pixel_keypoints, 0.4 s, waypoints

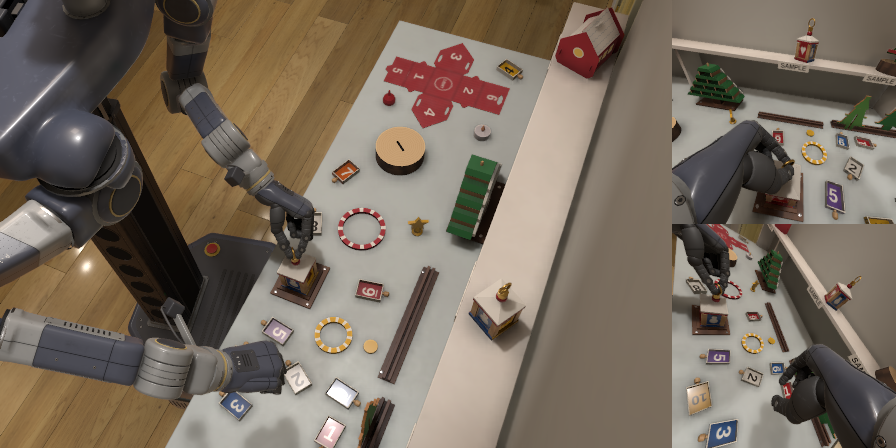R -122 249 1089, 5 51 86, 93 -34 15, 8, tips 15 30 124, 16 62 125, 6 44 74, -10 40 66, -21 39 60. L -78 53 1244, 4 95 30, -100 3 2, 0, tips 15 -39 123, 17 -53 125, 7 -44 68, -10 -40 61, -21 -40 55. Base. Camera 1208, -4 -51 -86

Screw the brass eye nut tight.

R414686500420727500433720500t500500500i500501500m501500500r500500500l500500501 L476454495456539502464544498t501492497i502509497m500500496r500499497l500499497
